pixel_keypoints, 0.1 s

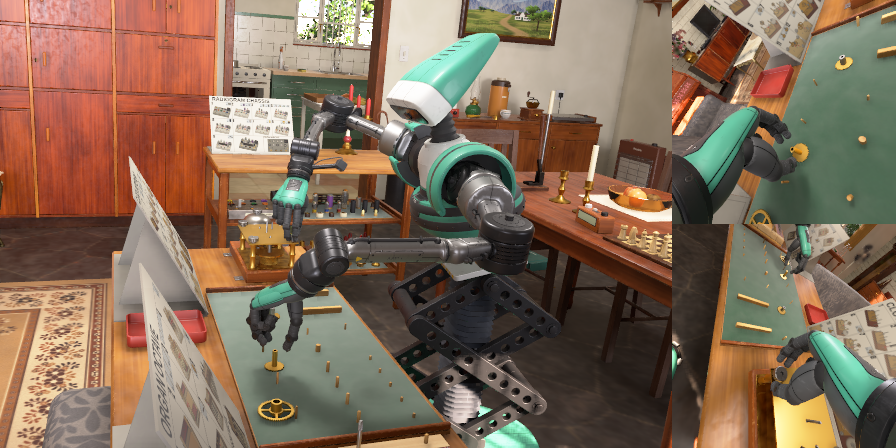R -103 24 1625, -8 96 28, -22 26 -94, 30, tips 15 24 125, 24 70 125, 6 69 125, -10 40 66, -21 39 60. L -108 210 1178, -8 96 28, 88 19 -43, 30, tips 15 -24 124, 24 -69 125, 6 -69 125, -10 -40 66, -22 -39 60. Base. Camera 595, 8 -96 -27

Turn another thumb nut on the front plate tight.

R460444501457509503459519499t500500500i499501500r500500500l500501499 L443579500452678499427665501t500500500i499500500m500501500r500500500l500500500 B500500500
